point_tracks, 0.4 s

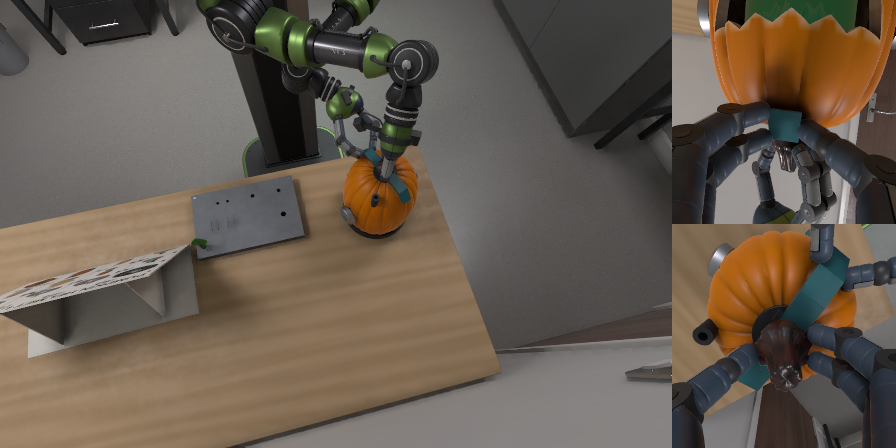R 115 -132 804, 0 34 94, 25 -91 33, 36, tips 0 -28 145, 12 26 146, -12 25 146. L 68 -179 863, 43 90 2, 89 -42 16, 18, tips 0 18 145, 12 -18 146, -12 -16 146. Base. Camera 959, 1 -36 -93
0: (395.3, 132.1, 0.691)
1: (384.2, 174.4, 0.795)
2: (389.2, 152.6, 0.813)
3: (0.000, -0.028, 0.145)
4: (0.012, 0.026, 0.146)
5: (-0.012, 0.025, 0.146)
10: (342.1, 101.6, 0.860)
11: (370.6, 144.5, 0.866)
12: (356.5, 150.8, 0.859)
13: (0.000, 0.018, 0.145)
14: (0.012, -0.018, 0.146)
15: (-0.012, -0.016, 0.146)
base: (0.000, 0.000, 0.000)

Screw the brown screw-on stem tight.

0: (395.0, 132.3, 0.692)
1: (379.4, 168.7, 0.801)
2: (393.2, 159.4, 0.809)
3: (0.000, -0.015, 0.141)
4: (0.012, 0.017, 0.144)
5: (-0.012, 0.016, 0.145)
10: (342.2, 101.8, 0.860)
11: (368.0, 146.0, 0.865)
12: (359.3, 149.8, 0.861)
13: (0.000, 0.008, 0.141)
14: (0.012, -0.008, 0.142)
15: (-0.012, -0.007, 0.143)
